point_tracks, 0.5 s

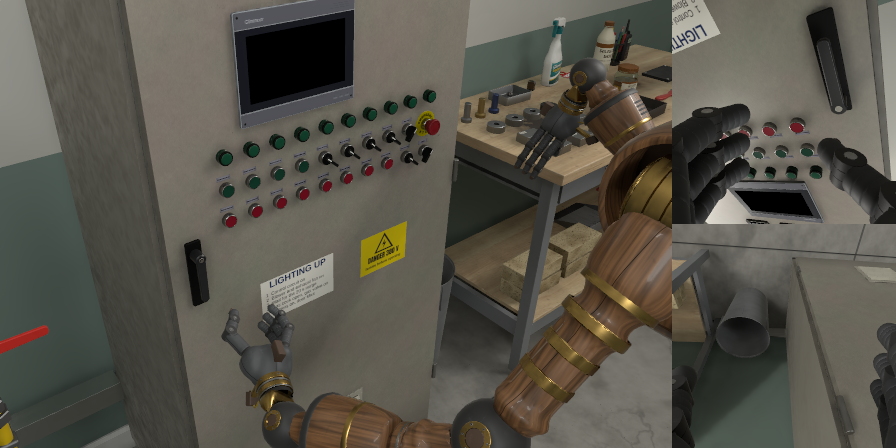R 503 -159 1569, -22 72 66, -69 36 -62, 126, tips 0 -75 145, 23 74 147, 0 74 147, -23 74 147. L -155 174 1181, -32 -63 71, -83 -17 -53, 49, tips 0 34 145, 23 -33 147, 0 -33 147, -23 -33 147. Camera 1793, 0 -85 -52
0: (563.5, 117.1, 1.490)
1: (555.5, 149.3, 1.614)
2: (526.0, 167.0, 1.523)
3: (0.000, -0.075, 0.145)
4: (0.023, 0.074, 0.147)
5: (0.000, 0.074, 0.147)
6: (-0.023, 0.074, 0.147)
10: (267.2, 369.1, 1.096)
11: (233.6, 315.9, 1.163)
12: (267.6, 319.4, 1.200)
13: (0.000, 0.034, 0.145)
14: (0.023, -0.033, 0.147)
15: (0.000, -0.033, 0.147)
16: (-0.023, -0.033, 0.147)

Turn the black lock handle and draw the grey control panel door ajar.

0: (563.4, 117.1, 1.490)
1: (555.5, 149.3, 1.614)
2: (526.0, 167.1, 1.523)
10: (271.7, 368.0, 1.148)
11: (222.3, 327.5, 1.194)
12: (254.7, 316.5, 1.235)
13: (0.000, 0.035, 0.145)
